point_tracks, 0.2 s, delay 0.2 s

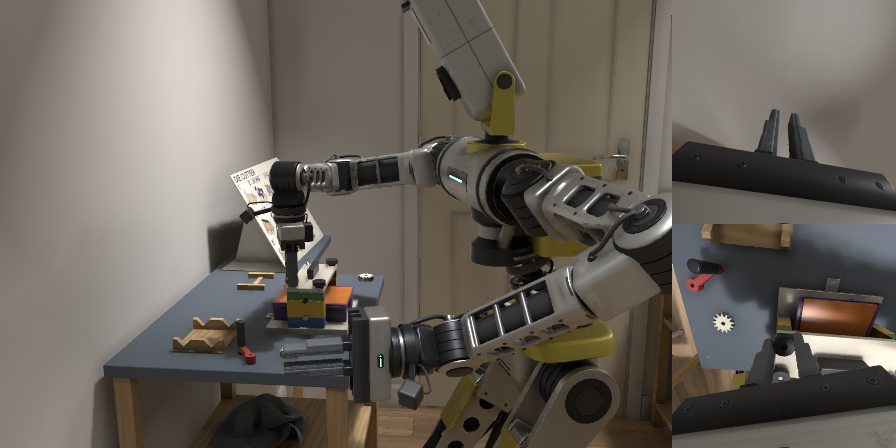R -90 110 1365, 3 98 22, -16 -21 96, 25. L -54 169 839, -99 5 -11, -2 -98 -21, 13. Base. Camera 511, -2 -98 -21
0: (288.5, 219.7, 1.339)
1: (292.1, 280.4, 1.343)
2: (289.8, 274.1, 1.387)
10: (386.5, 351.7, 0.852)
11: (291.7, 345.9, 0.835)
12: (292.7, 370.6, 0.842)
base: (0.000, 0.000, 0.000)

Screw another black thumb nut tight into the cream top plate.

0: (288.1, 220.5, 1.341)
1: (286.8, 279.1, 1.360)
2: (294.5, 277.0, 1.373)
10: (386.1, 351.7, 0.852)
11: (291.3, 345.9, 0.835)
12: (292.3, 370.7, 0.842)
